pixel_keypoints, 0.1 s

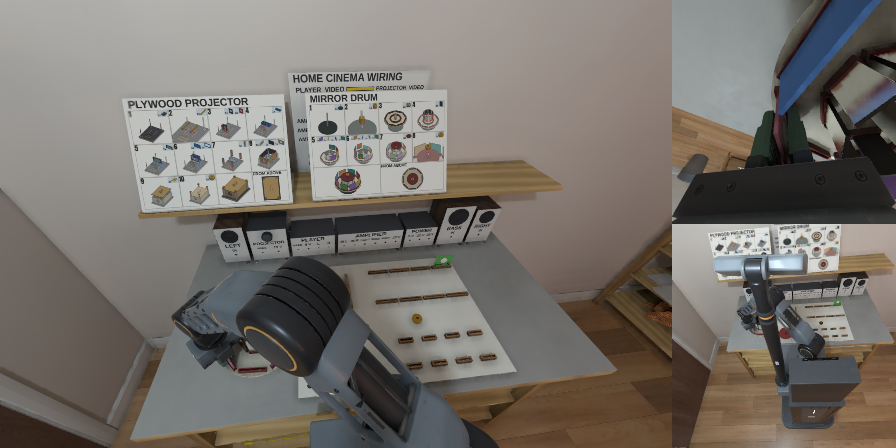R -277 327 633, 0 77 64, 66 -48 58, 12. Base. Head -6 39. Camera 740, 0 -78 -63

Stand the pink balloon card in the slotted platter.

R373658500382703497395685503 B500500500
